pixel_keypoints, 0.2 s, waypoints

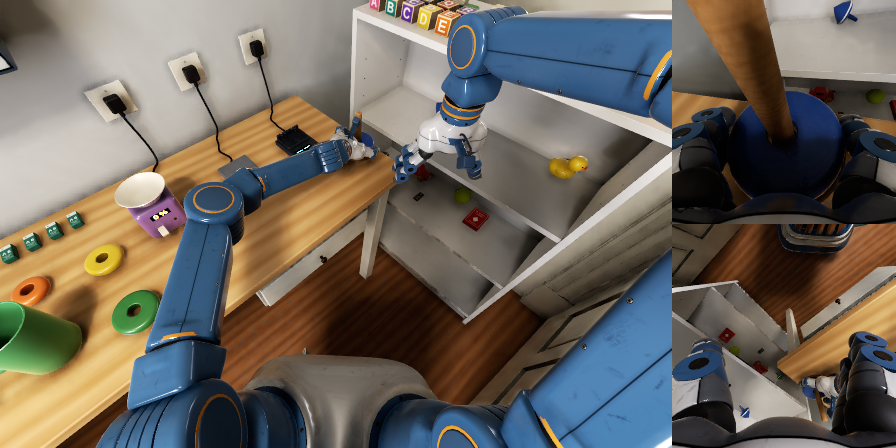R 191 -102 533, 1 57 82, -100 -3 4, 115, tips 0 -72 116, 15 70 117, -15 70 117. L 66 -253 882, 41 -40 82, 86 47 -21, 98, tips 0 62 115, 15 -55 118, -14 -62 116. Camera 614, -1 -57 -82

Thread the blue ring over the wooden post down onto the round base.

R622333500636419500564416500 L505388500538390500503365501t500503500i500498500m500498500
